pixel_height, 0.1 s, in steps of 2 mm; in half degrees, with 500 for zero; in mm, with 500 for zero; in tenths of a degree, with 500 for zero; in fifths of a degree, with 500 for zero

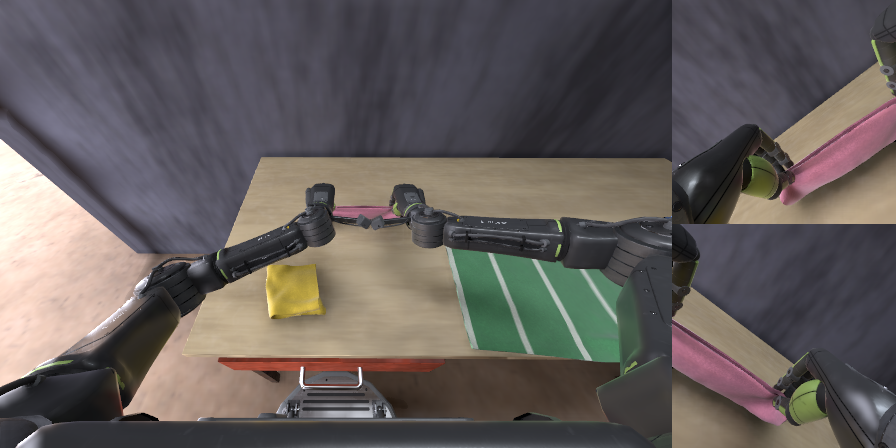R 175 472 484, 0 87 50, -1 -50 87, 2, tips 15 36 124, 22 54 127, 2 51 127, -13 47 122, -27 49 109. L -25 470 483, 0 87 49, -1 49 -87, 1, tips 15 -37 124, 20 -54 126, 2 -52 126, -13 -47 122, -28 -49 109. Base. Head 0 49. Camera 1358, 0 75 66, 100 0 0

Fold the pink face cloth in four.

R394213437500500500498t504534483i496476488m504487493r500500500l500500500 L326212438501499500499t505465483i499523489m503512493r500500500l500499500
